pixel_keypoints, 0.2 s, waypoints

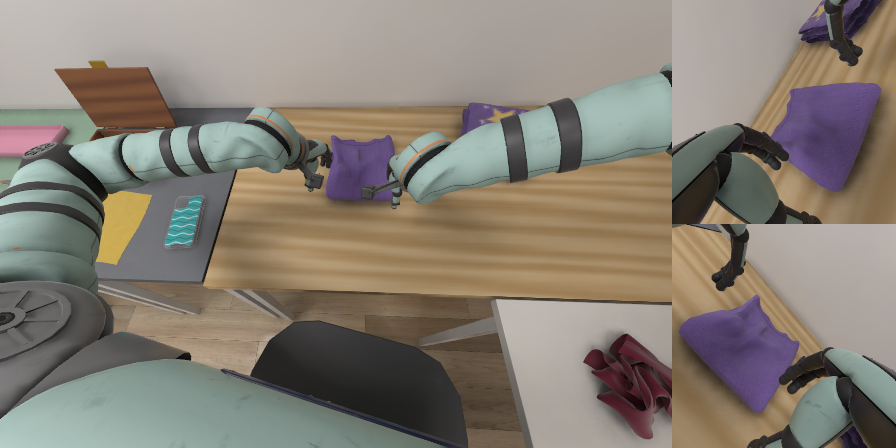R 120 -72 524, 4 48 88, 4 -88 48, 59, tips 12 4 104, 18 76 106, 3 76 105. L -38 -108 552, 4 47 88, -44 80 -41, 59, tips 13 -3 105, 18 -75 105, 4 -75 105. Base. Head 15 52. Camera 537, -4 -48 -88

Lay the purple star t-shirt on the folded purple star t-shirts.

R567384502557468506555426499t500503500i500498500m500497500 L476362501474444504490409499t500498500i500503500m500503500
